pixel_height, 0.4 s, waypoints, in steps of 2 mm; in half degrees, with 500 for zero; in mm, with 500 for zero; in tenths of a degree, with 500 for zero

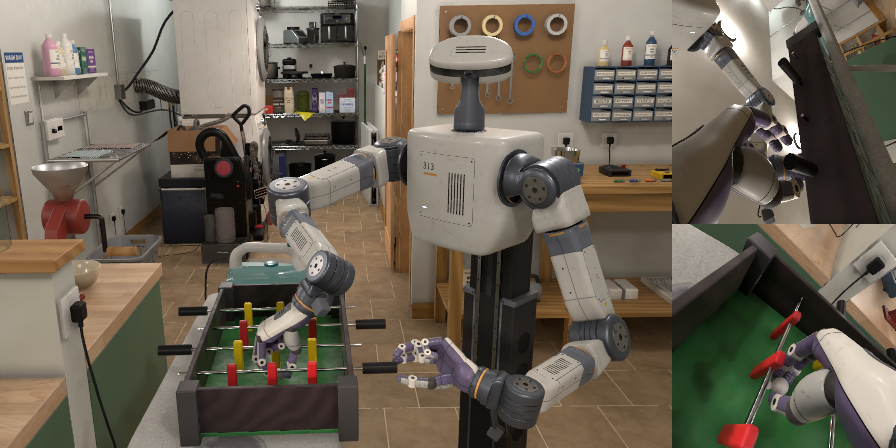R -120 595 1109, 0 100 1, -100 0 -3, 15, tips 15 31 124, 23 60 125, 6 60 125, -10 42 56, -22 42 51. L 116 578 1088, -100 0 -3, 3 29 -96, 40, tips 15 -19 124, 24 -74 125, 6 -74 125, -10 -40 66, -21 -39 59. Base. Camera 1537, 0 26 97, 100 1 0

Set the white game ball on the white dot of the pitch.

R278383459500500500486t501509498i500495498m500495498r500499501l500500500 L389367480500500500499t500500500i500500500m500501500r499499499l500500501 B500500500
